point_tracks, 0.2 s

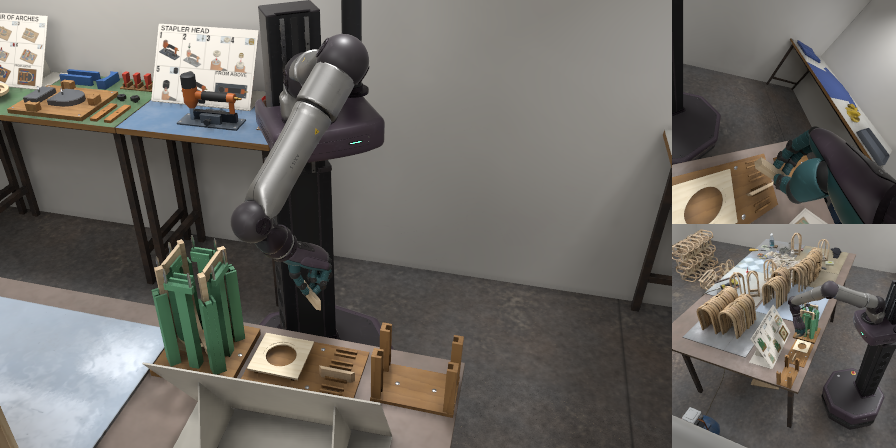R -54 132 1366, 2 84 54, 88 -27 38, 3, tips 15 38 124, 24 56 125, 6 56 125, -10 42 57, -22 41 51. Base. Camera 1086, -2 -83 -55
0: (306.1, 238.8, 1.301)
1: (303.7, 288.6, 1.361)
2: (313.8, 285.2, 1.370)
3: (0.015, 0.038, 0.124)
4: (0.024, 0.056, 0.125)
5: (0.006, 0.056, 0.125)
6: (-0.010, 0.042, 0.057)
7: (-0.022, 0.041, 0.051)
base: (0.000, 0.000, 0.000)

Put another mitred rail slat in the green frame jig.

0: (292.3, 222.7, 1.283)
1: (290.5, 272.8, 1.347)
2: (300.4, 272.0, 1.349)
3: (0.016, 0.052, 0.119)
4: (0.022, 0.048, 0.122)
5: (0.006, 0.050, 0.122)
6: (-0.011, 0.043, 0.056)
7: (-0.021, 0.041, 0.052)
